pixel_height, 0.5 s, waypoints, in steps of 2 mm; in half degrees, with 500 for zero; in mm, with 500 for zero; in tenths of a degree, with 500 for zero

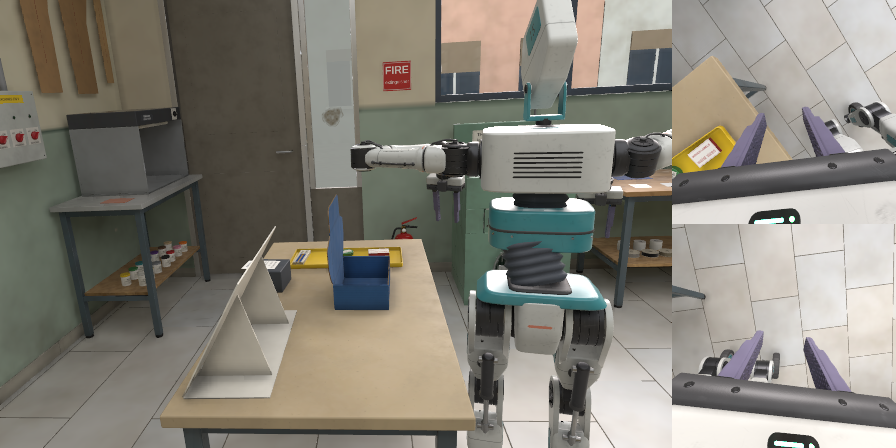R 866 522 1589, 6 98 16, 94 0 -34, 67. L 390 480 1728, 9 99 15, 85 0 -52, 60. Base. Camera 1427, -1 27 96, 100 5 0

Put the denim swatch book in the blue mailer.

R593232453500500500500 L446217474500500500500 B511500551
